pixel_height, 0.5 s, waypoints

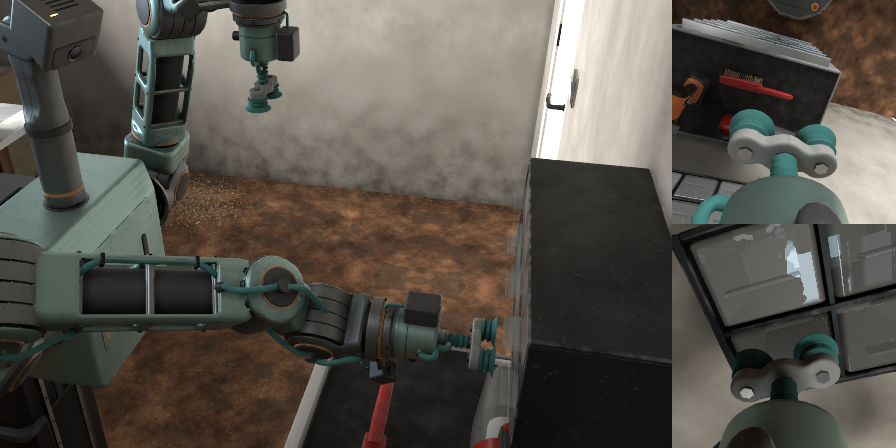R 165 500 564, 97 0 -22, 22 -1 97, 40. L -96 345 868, 0 100 0, 23 0 97, 40. Camera 511, 0 52 85, 100 1 0

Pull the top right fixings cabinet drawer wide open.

R524351011500500499460 L262100166
